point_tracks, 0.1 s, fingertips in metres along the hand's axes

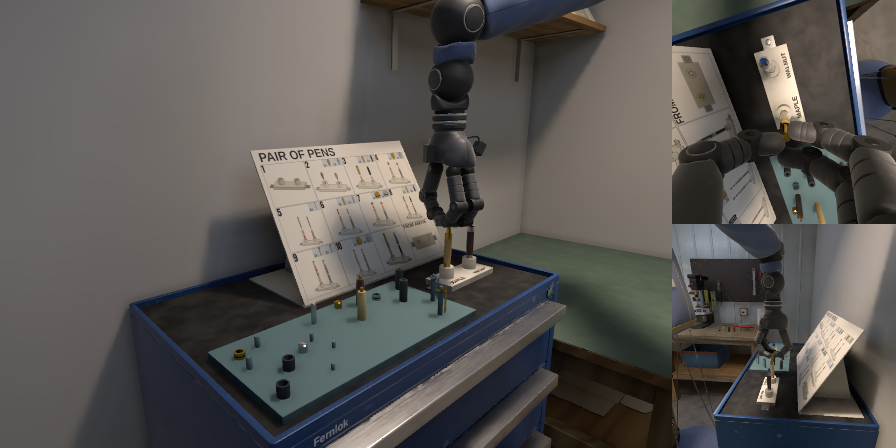R 208 2 808, 3 97 24, 38 21 -90, 0, tips 0 -11 158, 15 12 161, -15 4 157. Base. Camera 312, -2 -97 -23
0: (446.7, 160.7, 0.780)
1: (441.2, 223.0, 0.817)
2: (447.6, 225.2, 0.799)
3 thumb: (0.000, -0.011, 0.158)
4 index: (0.015, 0.012, 0.161)
5 middle: (-0.015, 0.004, 0.157)
base: (0.000, 0.000, 0.000)

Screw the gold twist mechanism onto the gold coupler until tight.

0: (446.1, 160.9, 0.783)
1: (442.4, 222.7, 0.821)
2: (444.8, 225.3, 0.802)
3 thumb: (0.000, -0.003, 0.154)
4 index: (0.015, 0.003, 0.155)
5 middle: (-0.015, 0.003, 0.156)
